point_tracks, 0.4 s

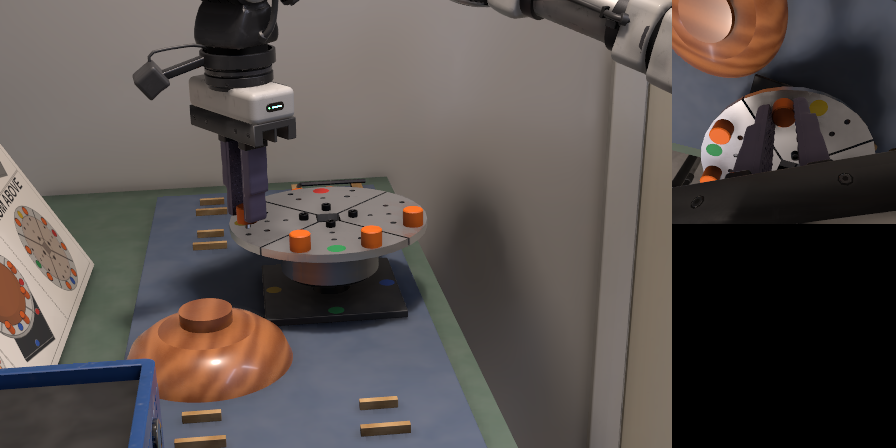R -86 -19 980, 3 94 35, -62 -26 74, 18. Camera 446, -3 -94 -35
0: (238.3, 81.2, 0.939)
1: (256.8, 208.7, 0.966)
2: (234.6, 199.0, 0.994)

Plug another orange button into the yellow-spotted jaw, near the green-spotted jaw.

0: (238.9, 90.8, 0.942)
1: (254.6, 216.4, 0.972)
2: (237.7, 208.8, 0.994)
